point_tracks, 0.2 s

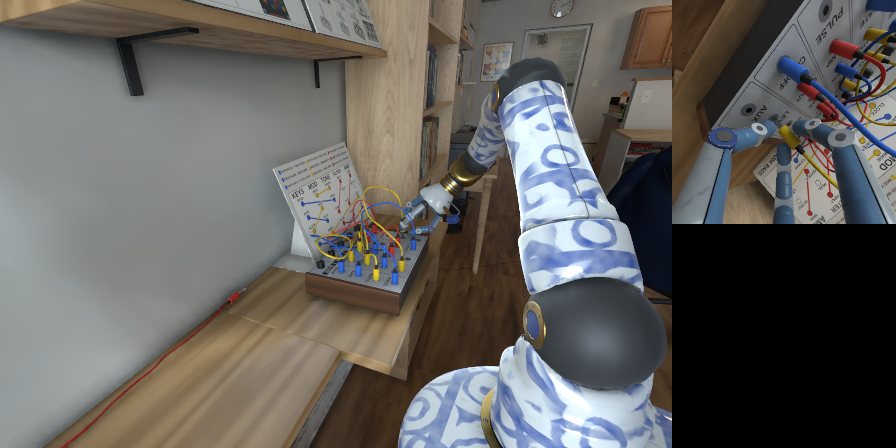R 199 7 908, -61 66 43, -76 -64 -9, 23, tips 0 -20 147, 17 10 147, -17 10 147. Base. Camera 459, -4 -92 -39
0: (437.9, 195.4, 0.856)
1: (411.7, 230.3, 0.910)
2: (400.2, 220.4, 0.906)
3: (0.000, -0.020, 0.147)
4: (0.017, 0.010, 0.147)
5: (-0.017, 0.010, 0.147)
base: (0.000, 0.000, 0.000)

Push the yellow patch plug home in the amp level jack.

0: (433.5, 192.1, 0.856)
1: (411.6, 229.4, 0.909)
2: (398.9, 220.5, 0.907)
3: (0.000, -0.020, 0.146)
4: (0.018, 0.010, 0.147)
5: (-0.017, 0.010, 0.146)
